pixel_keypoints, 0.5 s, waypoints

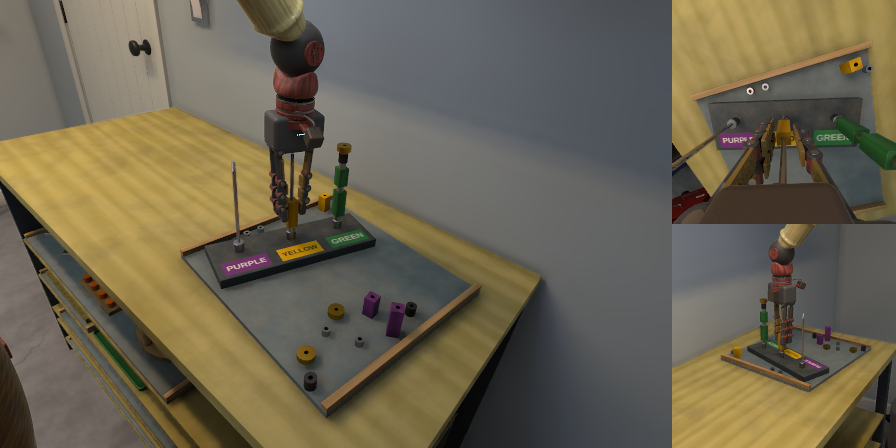R -85 -35 759, -9 84 54, 87 -20 45, 29. Base. Camera 496, 8 -83 -54

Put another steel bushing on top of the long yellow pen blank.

R486462253468568279493560276 B500500500
